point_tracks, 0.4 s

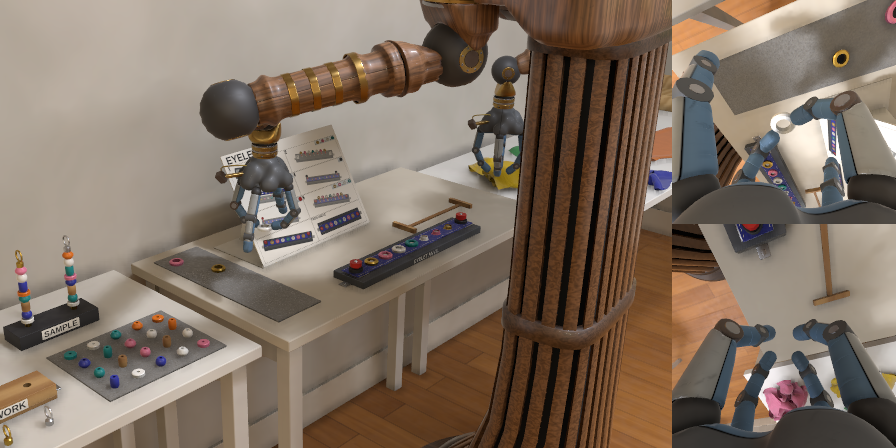R 470 -164 2534, -1 93 38, 25 -36 90, 42, tips 0 -31 179, 31 1 179, 0 31 179, -31 0 179. L -167 9 2078, -2 93 38, -96 -12 25, 29, tips 0 25 163, 117 0 177, 0 -23 163, -125 0 174. Base. Camera 942, 1 -93 -38
0: (500.7, 126.2, 2.488)
1: (496.5, 169.6, 2.506)
2: (498.3, 163.1, 2.561)
3: (0.000, -0.031, 0.179)
4: (0.031, 0.001, 0.179)
5: (0.000, 0.031, 0.179)
6: (-0.031, 0.000, 0.179)
10: (264.1, 178.9, 2.033)
11: (255.2, 225.4, 2.085)
12: (274.6, 227.9, 2.072)
13: (0.000, 0.025, 0.163)
14: (0.117, 0.000, 0.177)
15: (0.000, -0.023, 0.163)
16: (-0.125, 0.000, 0.174)
base: (0.000, 0.000, 0.000)

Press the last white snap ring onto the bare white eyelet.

0: (500.8, 126.2, 2.488)
1: (496.6, 169.6, 2.506)
2: (498.4, 163.1, 2.561)
3: (0.000, -0.030, 0.178)
6: (-0.030, 0.000, 0.179)
10: (302.0, 178.7, 2.088)
11: (295.4, 224.6, 2.137)
12: (309.1, 226.0, 2.129)
13: (0.000, 0.019, 0.159)
15: (0.000, -0.015, 0.158)
16: (-0.130, 0.000, 0.171)
